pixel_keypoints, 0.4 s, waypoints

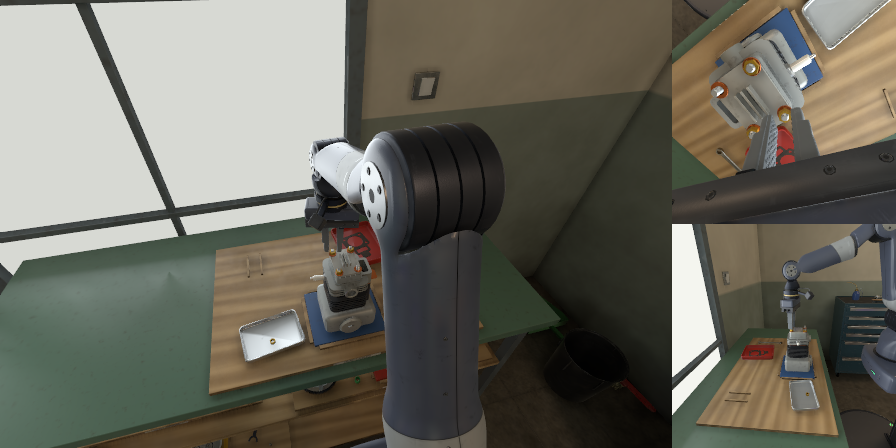R -7 49 727, 1 76 65, -100 -1 3, 18. Base. Camera 757, 0 -76 -65

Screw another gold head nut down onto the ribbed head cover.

R495473506500527523491541489 B500500500
